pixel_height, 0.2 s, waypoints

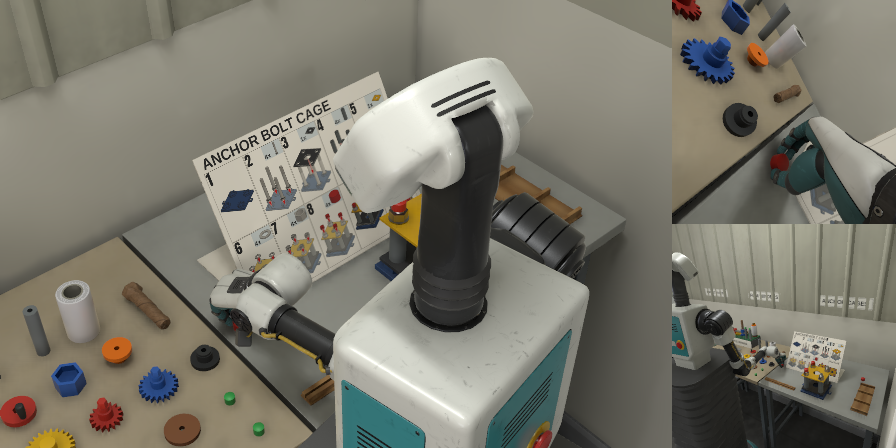R -196 1219 1135, 4 96 27, -89 -9 45, 21, tips 15 27 125, 20 63 125, 4 63 124, -10 41 66, -21 39 60. Base. Camera 1237, -1 66 75, 100 2 0

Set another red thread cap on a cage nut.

R239323013500500500484t502506499i502497498m500497501r500500500l500500500 B500500500
